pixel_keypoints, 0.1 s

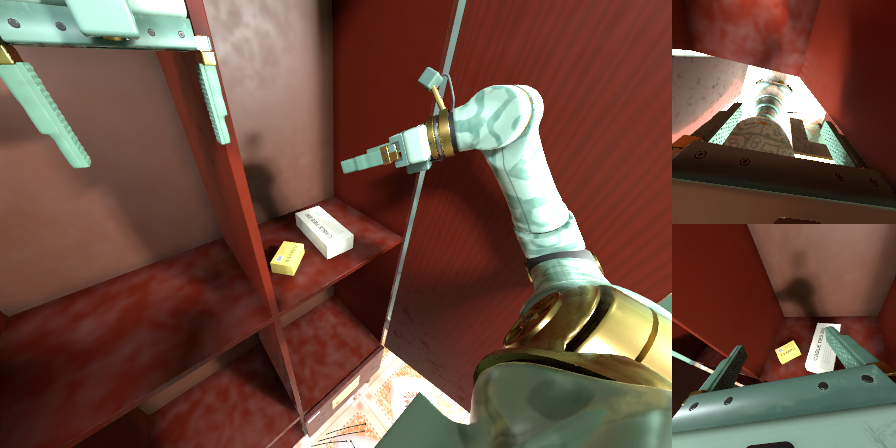R 50 -122 422, -82 10 56, 47 -42 77, 110. L -179 -84 225, 0 82 57, 78 -35 51, 110. Camera 442, 0 -82 -57

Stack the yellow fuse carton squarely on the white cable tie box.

R562396583492450579516418565 L245124500
